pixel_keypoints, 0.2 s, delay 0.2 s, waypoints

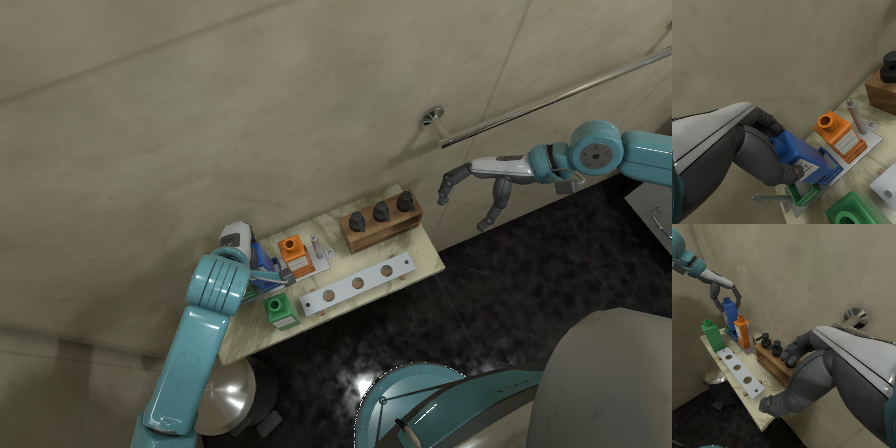R 231 -24 727, -37 76 54, -75 -58 32, 67, tips 15 6 124, 21 88 125, 4 88 125. L -156 63 749, 7 40 92, 29 87 -40, 40, tips 15 -18 124, 21 -73 125, 4 -74 125. Base. Camera 859, -7 -40 -92

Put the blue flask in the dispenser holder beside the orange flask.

R664395500645499501608461498t500500500i500499500m500499500 L400509512423561515415529506t502477495i500514497m500509498 B500501500
